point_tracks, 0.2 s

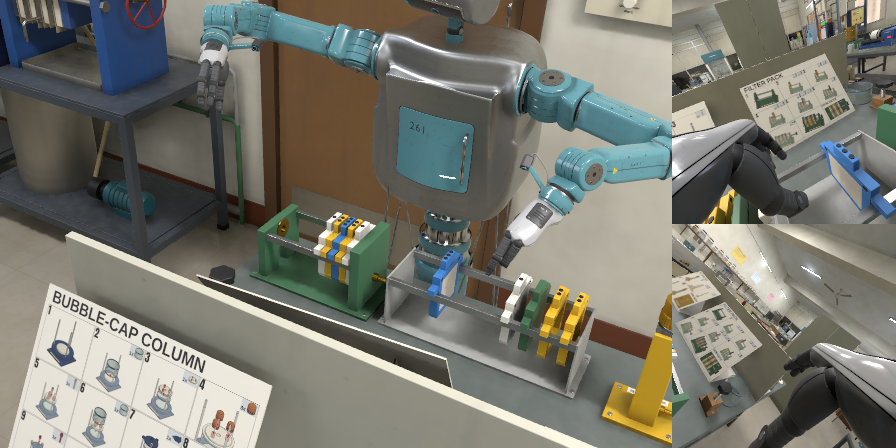R -258 -254 1540, -6 100 6, -5 6 -100, 96, tips 15 -12 123, 21 106 124, 4 106 125. L 297 68 1349, -39 70 61, 51 -39 77, 34, tips 15 -13 124, 15 -81 125, 6 -44 74. Base. Camera 961, 2 -85 -53
0: (215.1, 44.8, 1.533)
1: (218.3, 105.3, 1.598)
2: (206.1, 99.4, 1.482)
3: (0.015, -0.012, 0.123)
4: (0.021, 0.106, 0.124)
5: (0.004, 0.106, 0.125)
10: (532.2, 214.1, 1.277)
11: (501.2, 253.7, 1.370)
12: (491.3, 266.2, 1.328)
13: (0.015, -0.013, 0.124)
14: (0.015, -0.081, 0.125)
15: (0.006, -0.044, 0.074)
base: (0.000, 0.000, 0.000)

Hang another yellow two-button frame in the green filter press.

0: (215.0, 44.9, 1.533)
1: (218.2, 105.4, 1.598)
2: (206.0, 99.6, 1.482)
10: (563.2, 223.5, 1.253)
11: (529.7, 263.1, 1.346)
12: (520.5, 276.3, 1.304)
14: (0.015, -0.080, 0.125)
